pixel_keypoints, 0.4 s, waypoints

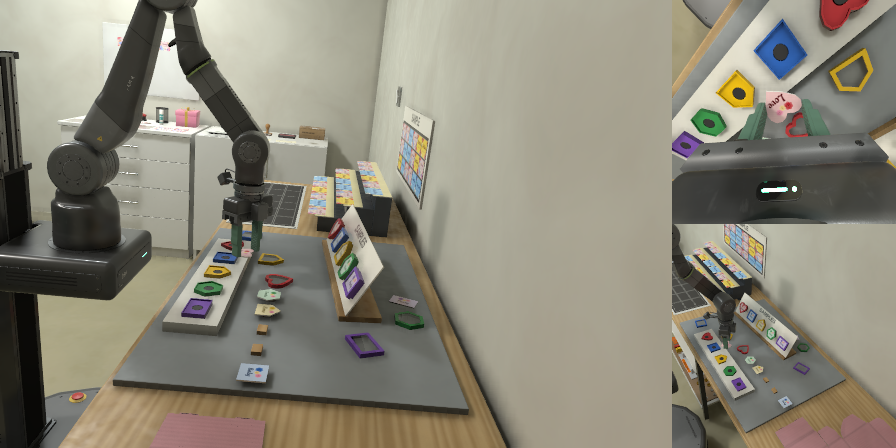R -203 55 1162, -10 95 28, 58 -17 80, 48. Base. Camera 487, 10 -95 -29

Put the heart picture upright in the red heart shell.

R405444582393519584411512576 B500499500
